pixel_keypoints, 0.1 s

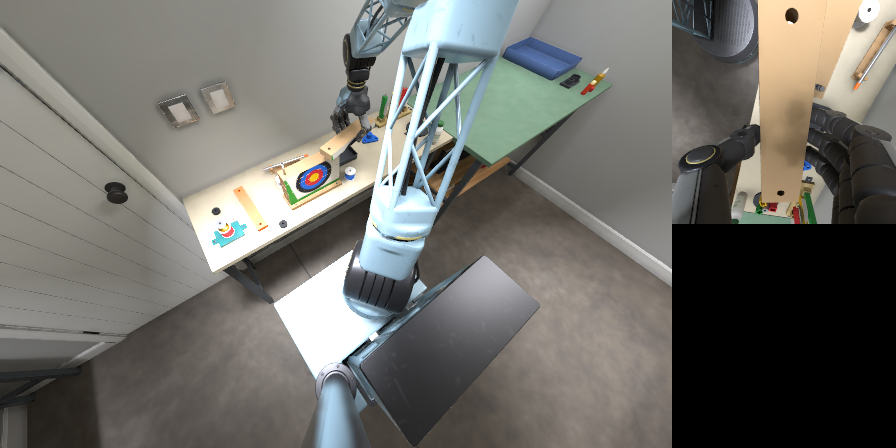R 60 -362 882, -2 47 88, -74 -60 30, 54, tips 0 -39 175, 30 38 178, 0 38 178, -30 38 178. Base. Camera 865, 0 -49 -87

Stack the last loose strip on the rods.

R503314457507365463496353460t500527492i500485497m500485497r500484496 B500500500
